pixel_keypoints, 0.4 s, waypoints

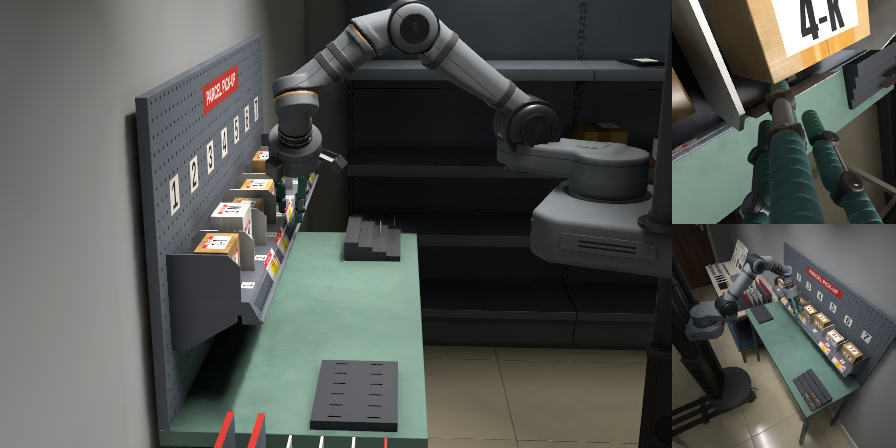R -84 -32 1809, -4 65 76, -40 -71 59, 32. Camera 706, -1 -96 -29

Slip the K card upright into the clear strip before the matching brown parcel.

R459414500461490499451460501
